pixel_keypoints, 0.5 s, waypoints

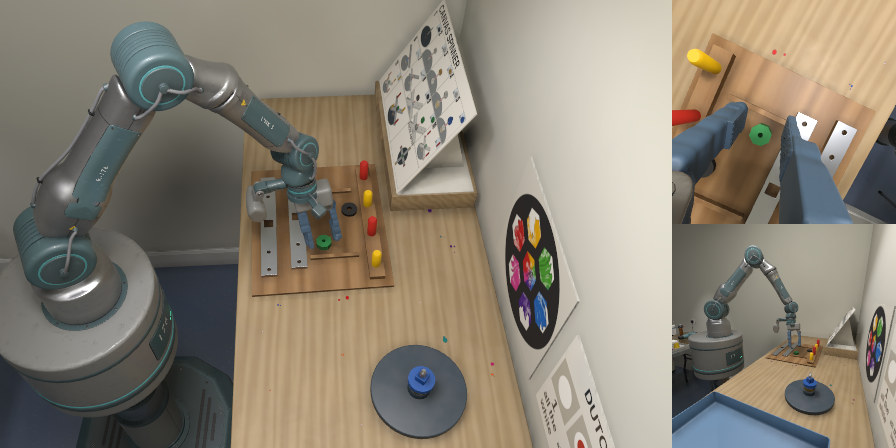R -53 37 1438, 13 76 63, -97 23 -9, 46. Base. Camera 1260, 0 -60 -80

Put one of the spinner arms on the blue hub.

R452429550466477560439478560 B500500500
